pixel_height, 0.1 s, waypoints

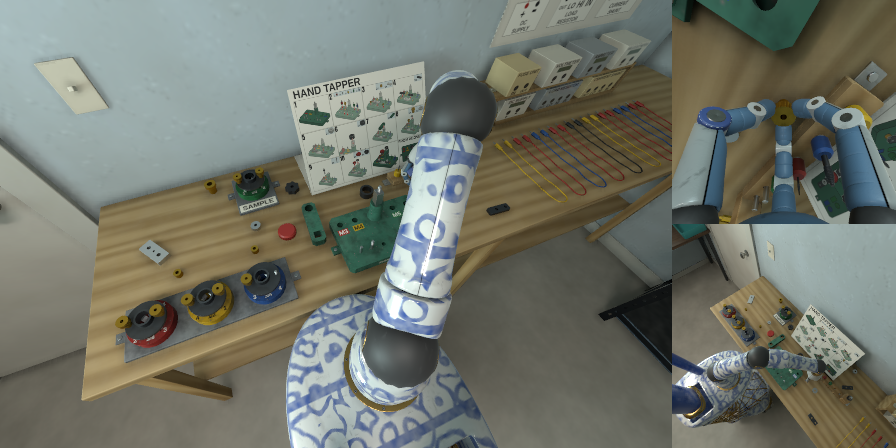R 253 648 611, 1 100 1, -40 0 92, 18, tips 0 -18 145, 15 9 146, -14 7 146. Base. Head -22 55. Camera 675, 0 82 57, 100 0 0

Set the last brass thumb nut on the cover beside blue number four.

R417178042500501500486t500518490i475486483m525486483 B500500500 E501500
